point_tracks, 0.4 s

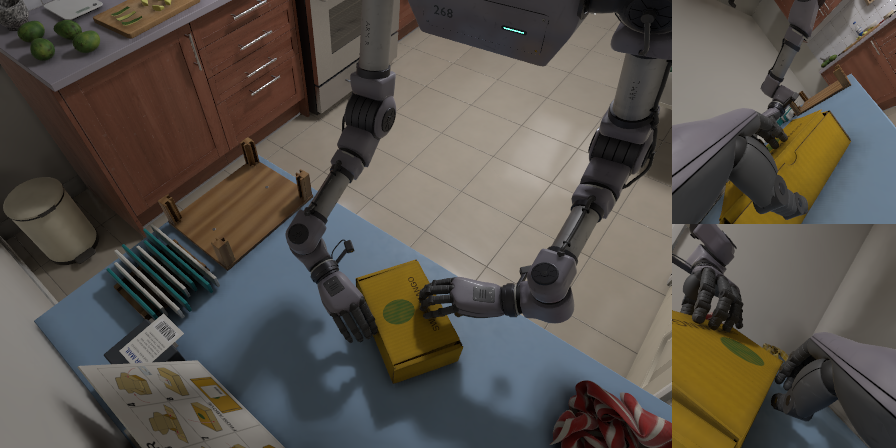R 68 223 973, 46 85 27, 28 15 -95, 12, tips 15 33 125, 22 60 125, 5 60 126, -12 61 121, -31 62 110. L 231 174 984, -44 47 77, 87 45 22, 77, tips 15 -2 124, 25 -95 126, 5 -93 125, -15 -92 122, -37 -89 109. Base. Camera 963, -6 -63 -78
0: (341.6, 281.6, 0.941)
1: (364.3, 324.3, 0.988)
2: (369.6, 330.0, 0.958)
3: (0.015, 0.033, 0.125)
4: (0.022, 0.060, 0.125)
5: (0.005, 0.060, 0.126)
6: (-0.012, 0.061, 0.121)
7: (-0.031, 0.062, 0.110)
10: (479.2, 282.8, 0.892)
11: (459.6, 312.0, 0.995)
12: (423.2, 293.8, 0.974)
13: (0.015, -0.002, 0.124)
14: (0.025, -0.095, 0.126)
15: (0.005, -0.093, 0.125)
16: (-0.015, -0.092, 0.122)
17: (-0.037, -0.089, 0.109)
base: (0.000, 0.000, 0.000)

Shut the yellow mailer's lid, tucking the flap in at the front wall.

0: (341.6, 281.6, 0.941)
1: (364.3, 324.3, 0.989)
2: (369.6, 330.0, 0.958)
4: (0.022, 0.061, 0.125)
5: (0.005, 0.061, 0.125)
6: (-0.012, 0.062, 0.122)
10: (477.8, 286.6, 0.904)
11: (458.6, 315.1, 1.007)
12: (422.7, 297.4, 0.986)
14: (0.025, -0.094, 0.126)
15: (0.005, -0.092, 0.125)
16: (-0.014, -0.091, 0.122)
17: (-0.037, -0.091, 0.108)
